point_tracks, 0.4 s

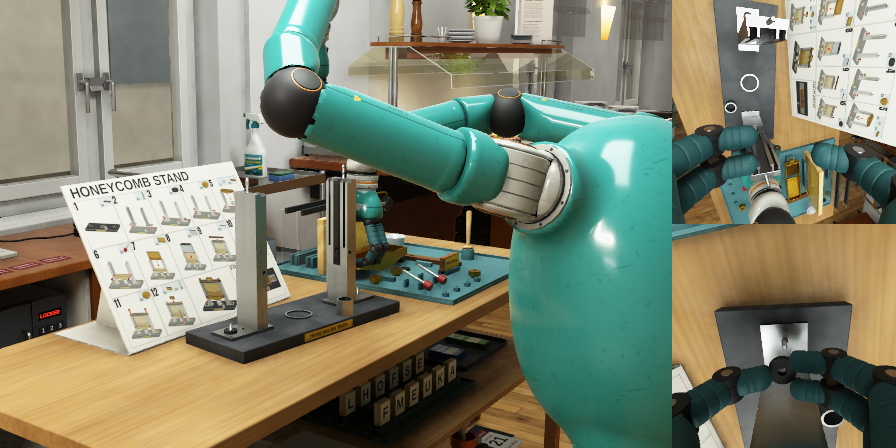R 42 79 1650, -5 99 15, 73 13 -67, 12, tips 0 -17 130, 12 12 131, -12 11 131. L -71 -170 1463, -19 88 43, -69 -43 58, 38, tips 0 28 129, 12 -27 131, -12 -27 131. Base. Camera 480, 0 -98 -19
0: (360.2, 202.0, 1.633)
1: (350.8, 263.1, 1.661)
2: (363.2, 265.9, 1.640)
3: (0.000, -0.017, 0.130)
4: (0.012, 0.012, 0.131)
5: (-0.012, 0.011, 0.131)
10: (305.8, 53.8, 1.412)
11: (281.9, 116.3, 1.480)
12: (304.9, 128.8, 1.446)
13: (0.000, 0.028, 0.129)
14: (0.012, -0.027, 0.131)
15: (-0.012, -0.027, 0.131)
base: (0.000, 0.000, 0.000)

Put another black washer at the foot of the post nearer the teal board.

0: (360.2, 219.9, 1.636)
1: (353.2, 281.1, 1.660)
2: (361.0, 282.9, 1.646)
3: (0.000, -0.014, 0.128)
4: (0.012, 0.009, 0.130)
5: (-0.012, 0.009, 0.130)
10: (305.7, 54.0, 1.412)
11: (281.9, 116.5, 1.480)
12: (304.8, 128.9, 1.447)
